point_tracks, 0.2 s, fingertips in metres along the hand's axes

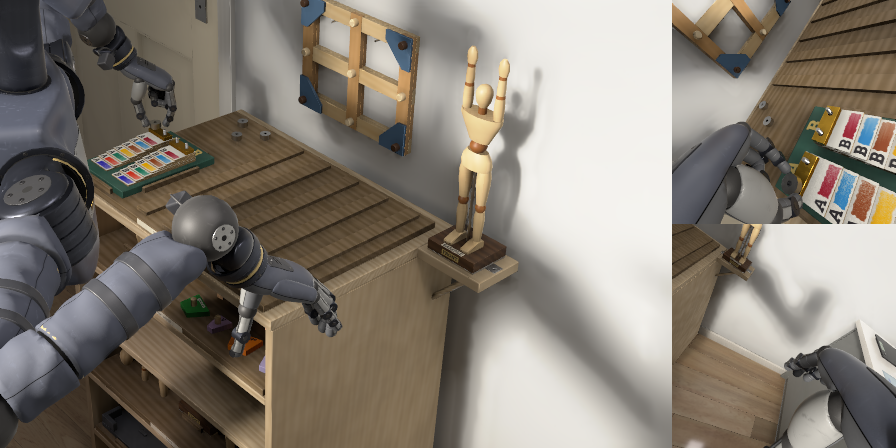R -71 136 1395, -3 85 53, 84 -26 48, 96, tips 15 -12 123, 21 106 124, 4 106 125, -13 107 122, -28 104 102. L -364 -210 2271, -4 85 53, -99 4 -14, 14, tips 15 -26 124, 16 -66 125, 6 -44 65, -10 -42 57, -22 -41 51. Base. Camera 1109, 4 -85 -53
0: (278.5, 251.6, 1.332)
1: (236.8, 346.9, 1.367)
2: (317.1, 318.0, 1.422)
3 thumb: (0.015, -0.012, 0.123)
4 index: (0.021, 0.106, 0.124)
5 middle: (0.004, 0.106, 0.125)
6 ring: (-0.013, 0.107, 0.122)
7 little: (-0.028, 0.104, 0.102)
10: (152.4, 64.7, 2.208)
11: (146.9, 119.7, 2.269)
12: (163.8, 119.1, 2.274)
13 thumb: (0.015, -0.026, 0.124)
14 index: (0.016, -0.066, 0.125)
15 middle: (0.006, -0.044, 0.065)
16 ring: (-0.010, -0.042, 0.057)
17 little: (-0.022, -0.041, 0.051)
base: (0.000, 0.000, 0.000)

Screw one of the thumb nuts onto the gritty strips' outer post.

0: (278.5, 251.5, 1.331)
1: (236.9, 346.9, 1.367)
2: (317.1, 318.0, 1.422)
10: (151.5, 65.0, 2.207)
11: (146.4, 120.9, 2.265)
12: (162.6, 118.5, 2.276)
13 thumb: (0.016, -0.027, 0.124)
15 middle: (0.006, -0.044, 0.069)
16 ring: (-0.010, -0.042, 0.060)
17 little: (-0.022, -0.040, 0.054)
